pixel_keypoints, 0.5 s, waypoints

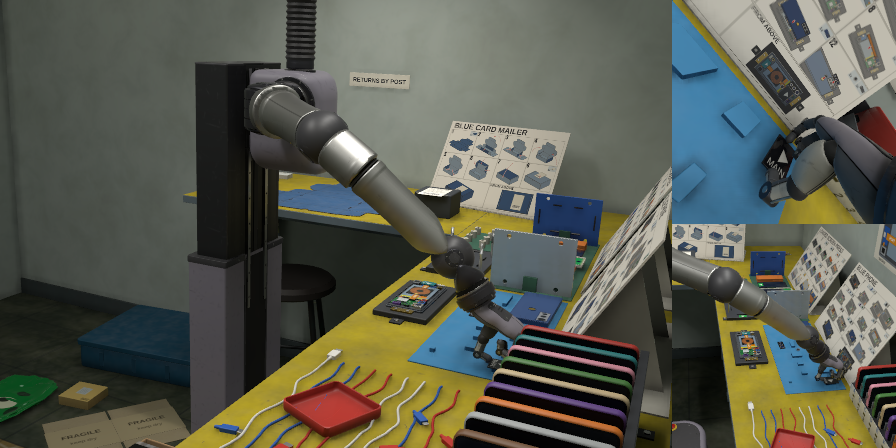R 275 235 1192, -4 97 25, 90 14 -40, 27, tips 14 12 91, 14 66 91, 5 37 56, -9 34 50. Base. Camera 515, 4 -97 -24

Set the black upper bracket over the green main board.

R671589502654689500673695505t500503500i501495499m500501498r500501498
